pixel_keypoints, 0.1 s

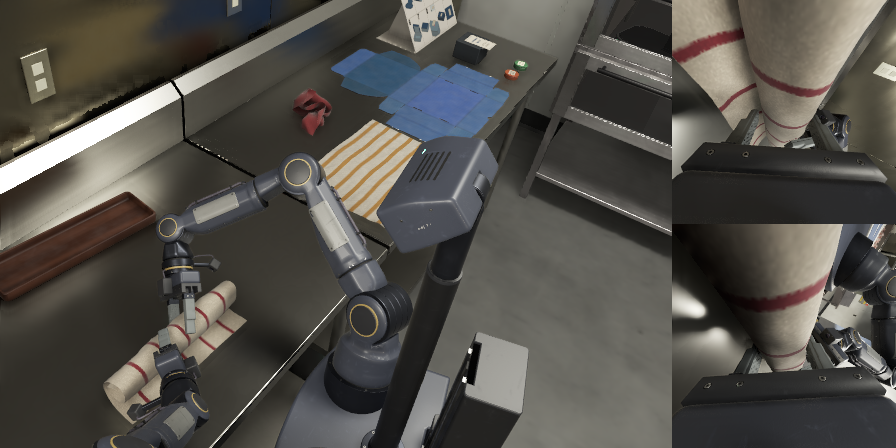R -330 230 1330, 13 96 -24, 63 -27 -73, 58. L -346 262 1291, -34 -36 87, -25 -86 -45, 72. Base. Camera 1160, 12 -73 -67

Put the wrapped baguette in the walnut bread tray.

R344568492336651497353650502 L342739485327665488344715487 B500500500
